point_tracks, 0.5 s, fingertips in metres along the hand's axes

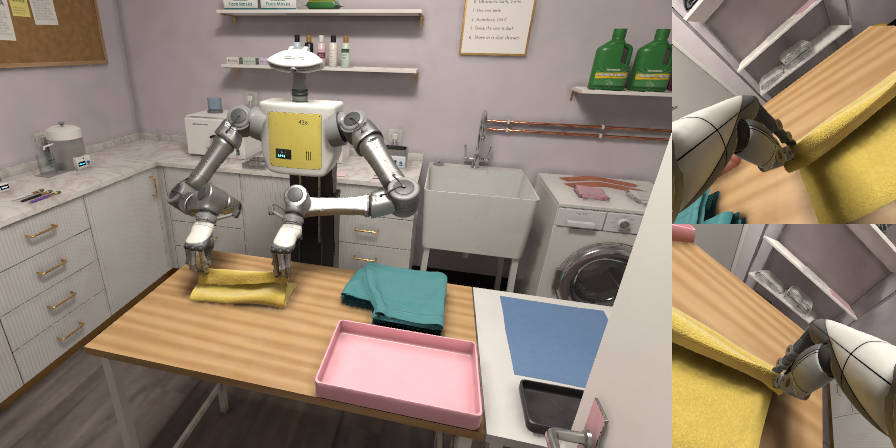R -412 143 1281, -3 95 30, -20 29 -94, 0, tips 16 35 134, 25 50 134, 3 53 135, -11 51 131. L -167 147 1248, -4 95 31, 22 -29 93, 0, tips 17 -41 134, 27 -56 136, 2 -53 134, -11 -49 131. Base. Camera 730, 2 -92 -40
0: (200.2, 232.6, 1.244)
1: (204.3, 267.7, 1.290)
2: (201.1, 270.3, 1.271)
3 thumb: (0.016, 0.035, 0.134)
4 index: (0.025, 0.050, 0.134)
5 middle: (0.003, 0.053, 0.135)
6 ring: (-0.011, 0.051, 0.131)
10: (279.8, 234.3, 1.211)
11: (281.1, 270.2, 1.257)
12: (278.8, 272.8, 1.239)
13 thumb: (0.017, -0.041, 0.134)
14 index: (0.027, -0.056, 0.136)
15 middle: (0.002, -0.053, 0.134)
16 ring: (-0.011, -0.049, 0.131)
base: (0.000, 0.000, 0.000)

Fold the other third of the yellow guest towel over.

0: (203.6, 237.5, 1.269)
1: (207.9, 271.4, 1.317)
2: (204.8, 274.1, 1.298)
3 thumb: (0.021, 0.076, 0.114)
4 index: (0.018, 0.030, 0.123)
5 middle: (0.006, 0.041, 0.128)
6 ring: (-0.011, 0.051, 0.132)
10: (282.6, 240.0, 1.239)
11: (284.0, 274.5, 1.288)
12: (281.8, 277.3, 1.269)
13 thumb: (0.022, -0.080, 0.113)
14 index: (0.018, -0.030, 0.123)
15 middle: (0.005, -0.042, 0.129)
16 ring: (-0.011, -0.052, 0.132)
